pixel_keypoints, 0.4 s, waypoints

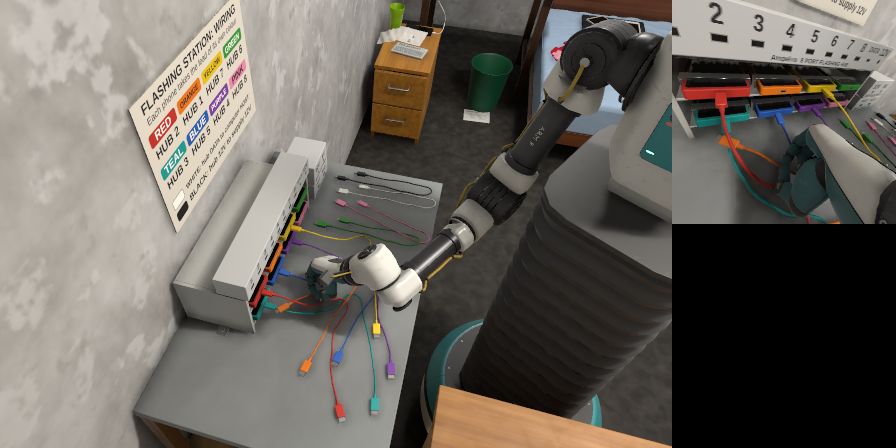R -49 163 1120, -31 75 58, -53 -64 55, 0, tips 17 41 105, 20 49 107, 7 45 63, -10 43 56, -22 42 51. Base. Camera 1768, 0 -65 -76

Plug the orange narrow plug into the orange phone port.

R530491456515560455508549458t503518488i504483487m500500501r500500500l500500500 B500500500
